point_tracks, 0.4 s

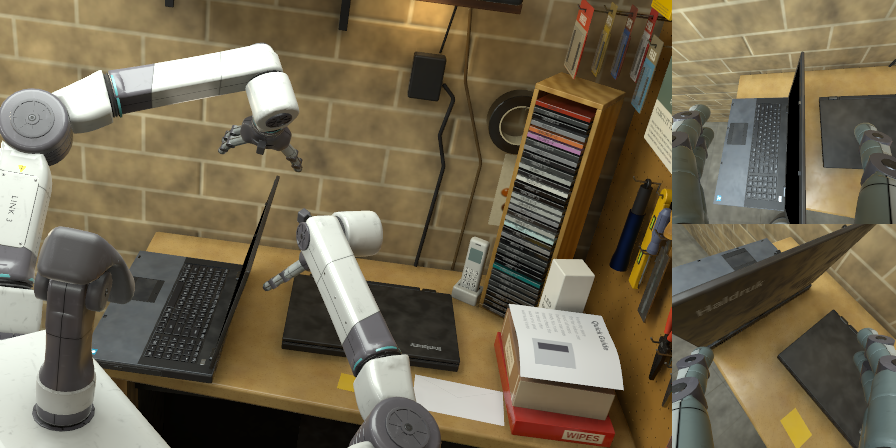R -73 77 1479, -45 26 85, 69 -51 52, 126, tips 0 -75 146, 12 74 147, -12 74 147. L -146 -135 1500, -18 29 94, 95 29 9, 126, tips 0 75 145, 12 -74 147, -12 -74 147. Camera 1073, 12 -86 -49
0: (324.7, 248.6, 1.376)
1: (269.5, 283.7, 1.441)
2: (323.6, 243.1, 1.516)
3: (0.000, -0.075, 0.146)
4: (0.012, 0.074, 0.147)
5: (-0.012, 0.074, 0.147)
10: (265.8, 129.0, 1.388)
11: (296.0, 165.1, 1.507)
12: (224.2, 142.9, 1.494)
13: (0.000, 0.075, 0.145)
14: (0.012, -0.074, 0.147)
15: (-0.012, -0.074, 0.147)

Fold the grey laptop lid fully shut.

0: (322.7, 267.1, 1.397)
1: (268.0, 300.9, 1.461)
2: (321.5, 260.4, 1.537)
10: (264.7, 148.9, 1.408)
11: (294.5, 183.1, 1.527)
12: (223.6, 161.3, 1.514)
